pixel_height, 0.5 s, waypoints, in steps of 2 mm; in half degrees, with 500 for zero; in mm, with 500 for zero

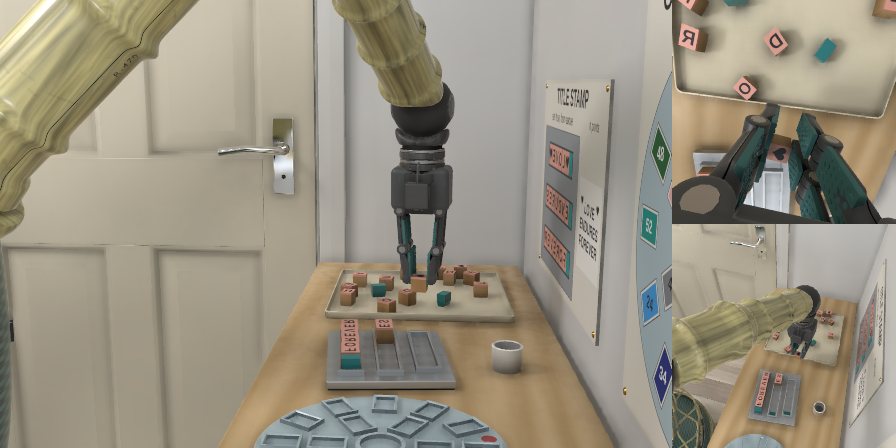R 121 266 1065, 1 100 1, 97 -1 -26, 21. Camera 1150, 0 18 98, 100 1 0

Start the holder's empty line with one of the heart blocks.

R418291437499471501496
